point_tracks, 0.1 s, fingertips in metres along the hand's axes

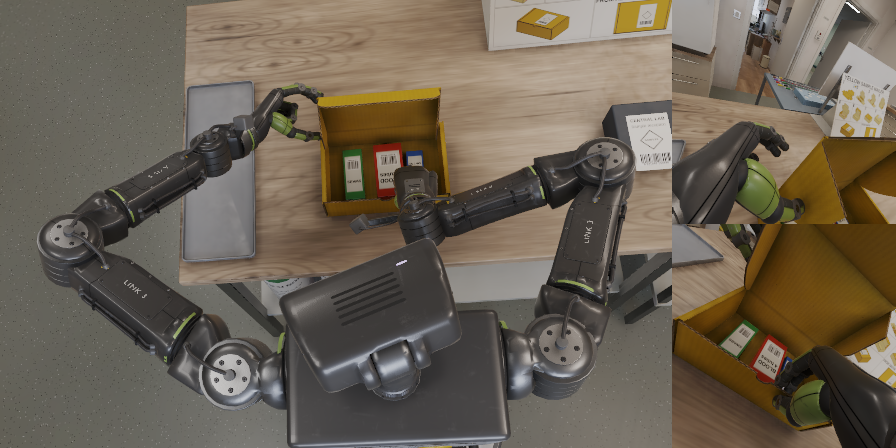R 134 -48 1335, 9 24 97, -6 -97 25, 0, tips 15 40 124, 25 52 124, 7 52 124, -10 43 56, -22 42 51. L -39 -205 1317, 91 10 41, 3 95 -32, 64, tips 13 -7 124, 24 -86 125, 6 -86 126, -10 -40 66, -22 -39 60. Base. Camera 2179, -10 -32 -94
0: (405.4, 178.9, 1.219)
1: (405.1, 202.9, 1.332)
2: (404.3, 192.9, 1.337)
3 thumb: (0.015, 0.040, 0.124)
4 index: (0.025, 0.052, 0.124)
5 middle: (0.007, 0.052, 0.124)
6 ring: (-0.010, 0.043, 0.056)
7 little: (-0.022, 0.042, 0.051)
10: (253.9, 103.6, 1.268)
11: (315.0, 134.9, 1.303)
12: (313.9, 95.0, 1.330)
13 thumb: (0.013, -0.007, 0.124)
14 index: (0.024, -0.086, 0.125)
15 middle: (0.006, -0.086, 0.126)
16 ring: (-0.010, -0.040, 0.066)
17 little: (-0.022, -0.039, 0.060)
base: (0.000, 0.000, 0.000)

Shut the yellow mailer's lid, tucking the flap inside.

0: (405.4, 181.1, 1.232)
1: (405.7, 205.4, 1.345)
2: (404.9, 195.5, 1.350)
3 thumb: (0.020, 0.077, 0.103)
4 index: (0.019, 0.035, 0.116)
5 middle: (0.005, 0.035, 0.114)
6 ring: (-0.010, 0.044, 0.055)
10: (259.9, 98.1, 1.251)
11: (321.7, 130.8, 1.285)
12: (320.4, 89.0, 1.314)
13 thumb: (0.018, -0.004, 0.124)
17 little: (-0.021, -0.039, 0.060)
